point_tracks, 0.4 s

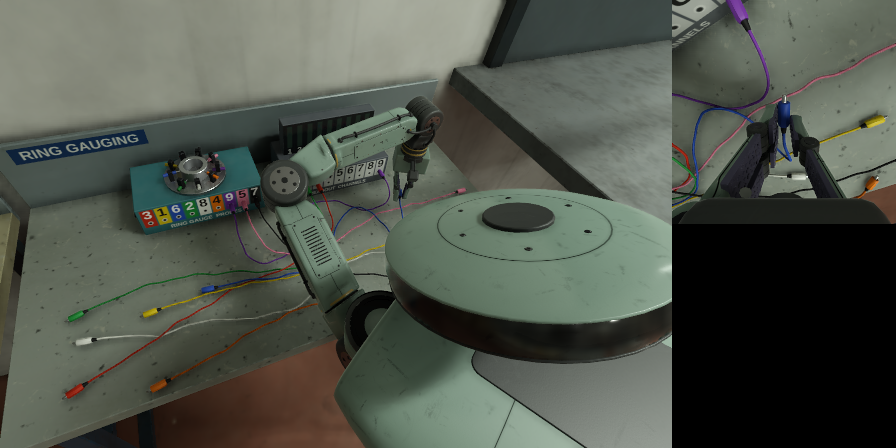R 182 -89 1025, -7 64 76, 99 11 1, 13. Base. Camera 792, 8 -64 -76
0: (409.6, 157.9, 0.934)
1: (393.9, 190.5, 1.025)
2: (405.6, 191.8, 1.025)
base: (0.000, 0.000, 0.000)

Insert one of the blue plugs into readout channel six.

0: (368.3, 148.9, 0.955)
1: (358.9, 183.1, 1.043)
2: (365.3, 181.7, 1.049)
